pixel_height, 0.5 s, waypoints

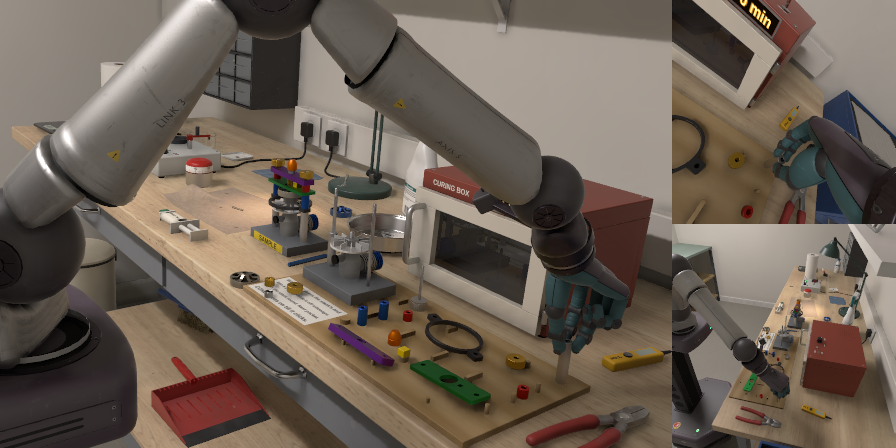R 313 389 793, 0 100 0, 80 0 60, 7, tips 15 34 124, 24 55 125, 6 56 125, -10 41 65, -21 39 59. Base. Camera 456, 2 31 95, 100 -7 0

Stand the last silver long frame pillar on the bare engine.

R561310102500500500493t501509497i499495499m499495498r500500495l501500496 B500501500
